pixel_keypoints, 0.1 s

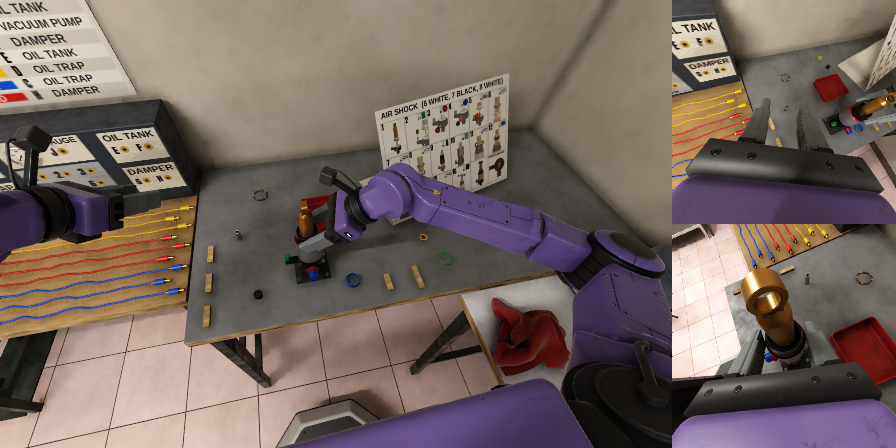R -55 19 612, -74 36 56, 6 -80 60, 56. L -325 -46 489, 23 -23 94, 95 24 -18, 39. Base. Camera 652, 0 -60 -80

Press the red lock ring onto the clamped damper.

R517479500471541493475487507 L225478501 B500500500
